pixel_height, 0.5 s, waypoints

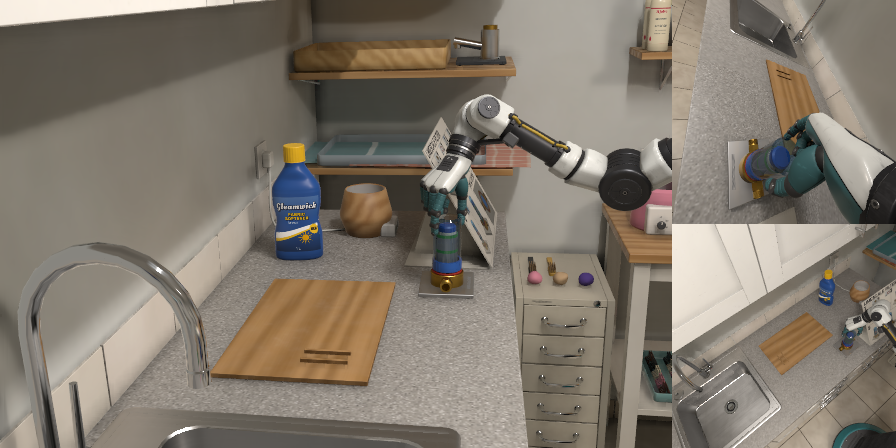R 208 466 1467, 0 100 1, -73 1 -69, 44, tips 15 6 125, 15 87 126, 6 44 74, -10 40 65, -21 39 59. Base. Camera 603, -1 30 95, 100 4 0

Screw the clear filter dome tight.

R447222138499453500492t500505500i501493500m500500499r500500500l500500500 B500500500
